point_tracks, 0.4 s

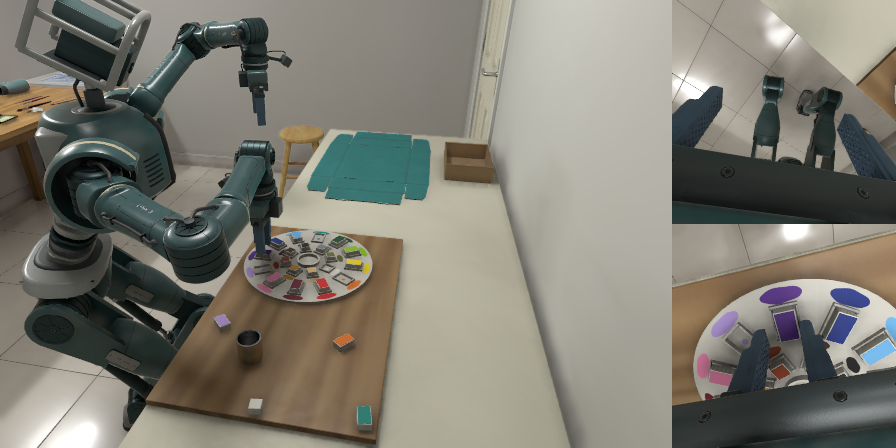R -162 44 1053, -1 88 48, 18 -47 86, 30. L -207 -295 1265, -1 88 48, 24 47 -85, 110. Base. Camera 607, 1 -87 -48
0: (258.7, 194.2, 0.995)
1: (258.9, 248.6, 1.031)
2: (265.9, 237.3, 1.074)
10: (254.8, 67.3, 1.207)
11: (260.8, 120.4, 1.209)
12: (255.8, 107.2, 1.320)
base: (0.000, 0.000, 0.000)

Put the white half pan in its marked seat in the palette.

0: (255.6, 200.2, 0.913)
1: (256.1, 259.6, 0.947)
2: (263.8, 245.7, 0.994)
10: (254.7, 67.3, 1.206)
11: (260.7, 120.4, 1.209)
12: (255.8, 107.1, 1.319)
